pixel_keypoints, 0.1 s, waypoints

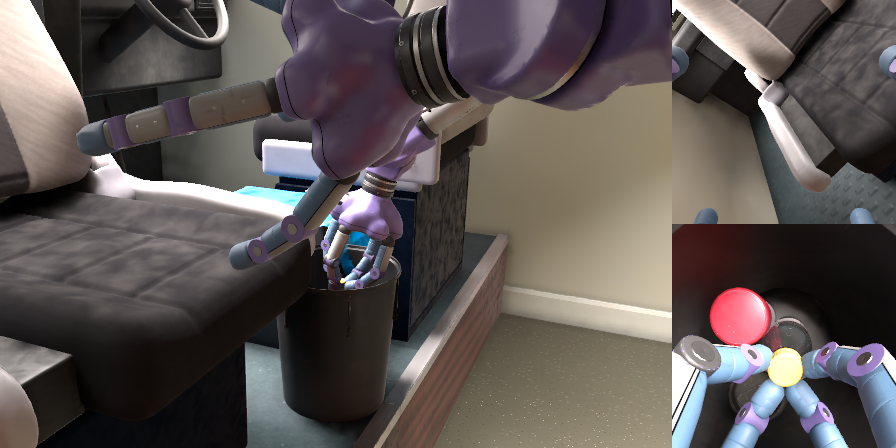R 16 108 1260, -31 92 25, 59 -2 81, 21, tips 0 -26 179, 24 7 178, 1 15 174, -13 0 173. L -97 -81 535, -82 12 55, 52 -23 82, 195, tips 0 110 179, 110 0 179, 0 -110 179, -110 0 179. Camera 713, 1 -95 -30

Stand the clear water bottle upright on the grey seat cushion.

R528496500503586504512584495t500513493i487487493m500497499r502500499 L502293500
